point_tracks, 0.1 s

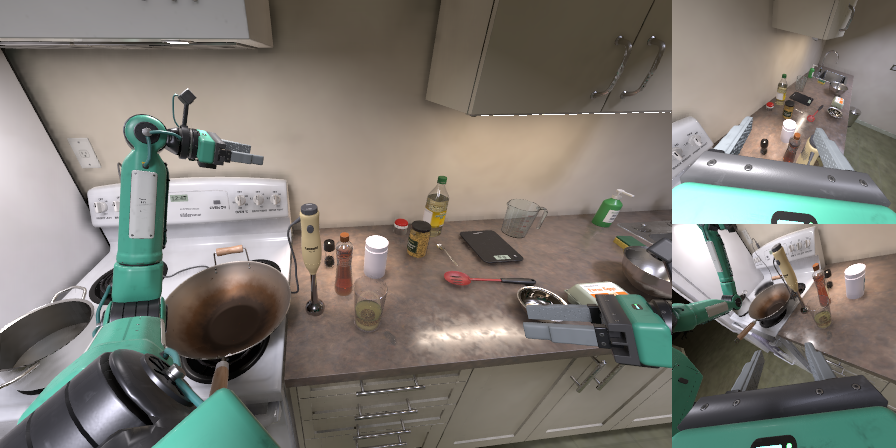R 297 144 400, -76 16 63, 62 -10 78, 60. L -206 -170 653, 80 1 60, 52 46 -72, 90. Camera 696, 0 -85 -52
0: (656.8, 326.1, 0.324)
1: (533.4, 331.1, 0.368)
2: (535.7, 310.1, 0.431)
10: (195.3, 143.6, 0.581)
11: (257.5, 159.6, 0.613)
12: (244.0, 147.2, 0.692)

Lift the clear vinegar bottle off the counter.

0: (654.4, 320.1, 0.325)
1: (531.2, 326.0, 0.371)
2: (534.9, 306.9, 0.432)
10: (201.5, 138.9, 0.638)
11: (256.6, 155.6, 0.653)
12: (250.0, 143.6, 0.739)
